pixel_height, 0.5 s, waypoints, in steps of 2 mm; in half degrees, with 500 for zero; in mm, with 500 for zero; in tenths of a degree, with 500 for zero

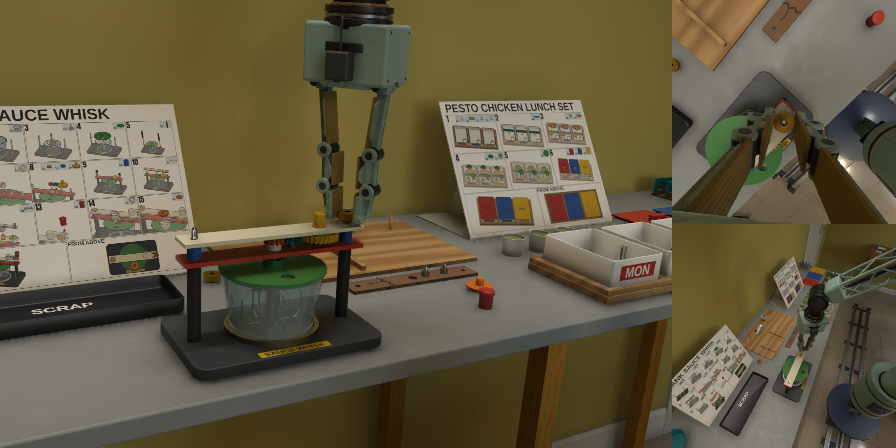R 31 256 994, 0 100 0, 90 0 -44, 28. Base. Camera 1303, 2 28 96, 100 -6 0

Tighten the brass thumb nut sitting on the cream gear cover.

R347202523501590500472 B500500500
